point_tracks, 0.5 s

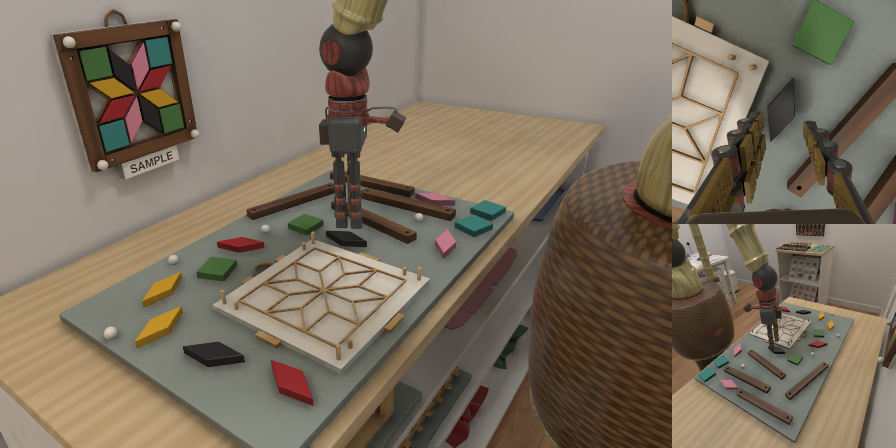R 27 -24 900, 4 89 46, 17 -46 87, 41. Base. Camera 477, -4 -89 -46
0: (348.1, 145.6, 0.845)
1: (347.5, 217.3, 0.873)
2: (352.5, 202.4, 0.927)
base: (0.000, 0.000, 0.000)

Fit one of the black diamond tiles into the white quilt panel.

0: (348.0, 149.8, 0.848)
1: (347.5, 221.2, 0.876)
2: (352.3, 206.2, 0.930)
